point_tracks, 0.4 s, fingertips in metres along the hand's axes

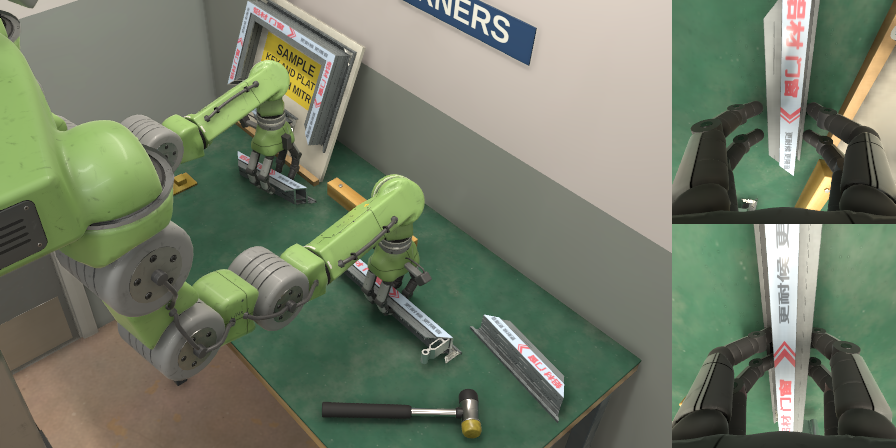R 105 143 1460, 1 73 68, -77 44 -46, 14, tips 18 -14 146, 18 16 146, -18 16 146, -18 -14 146. L -135 -101 1699, 0 74 67, 62 -52 58, 48, tips 19 32 146, 18 -32 147, -18 -32 146, -18 32 147. Base. Camera 1119, 0 -73 -68
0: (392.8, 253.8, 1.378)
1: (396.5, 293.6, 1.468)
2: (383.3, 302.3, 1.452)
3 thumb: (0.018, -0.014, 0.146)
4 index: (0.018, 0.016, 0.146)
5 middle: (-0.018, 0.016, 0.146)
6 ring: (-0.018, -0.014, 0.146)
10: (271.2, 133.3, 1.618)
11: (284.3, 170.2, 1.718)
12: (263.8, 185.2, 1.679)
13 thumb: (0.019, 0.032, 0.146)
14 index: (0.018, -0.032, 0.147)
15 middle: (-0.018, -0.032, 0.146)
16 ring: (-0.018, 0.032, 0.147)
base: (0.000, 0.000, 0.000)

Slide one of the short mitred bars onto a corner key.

0: (391.7, 257.6, 1.383)
1: (392.4, 299.0, 1.469)
2: (384.6, 304.1, 1.460)
3 thumb: (0.018, 0.012, 0.132)
4 index: (0.019, -0.021, 0.125)
5 middle: (-0.017, -0.021, 0.125)
6 ring: (-0.018, 0.021, 0.125)
10: (273.7, 138.0, 1.632)
11: (285.1, 175.1, 1.730)
12: (267.7, 188.0, 1.696)
13 thumb: (0.019, 0.028, 0.146)
14 index: (0.018, -0.027, 0.147)
15 middle: (-0.018, -0.028, 0.146)
16 ring: (-0.018, 0.027, 0.147)
